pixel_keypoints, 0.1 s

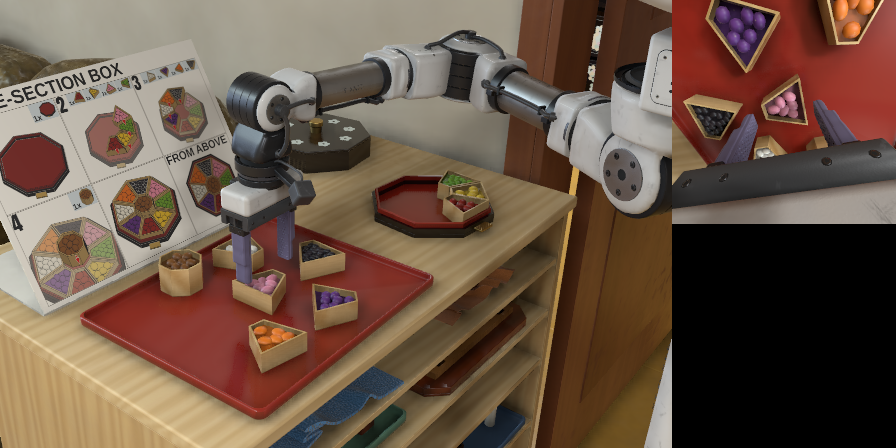R -95 50 1132, -1 89 46, -61 36 -71, 72. Base. Camera 630, 1 -89 -46

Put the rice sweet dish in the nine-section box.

R427447507451548507407588506 B500500500
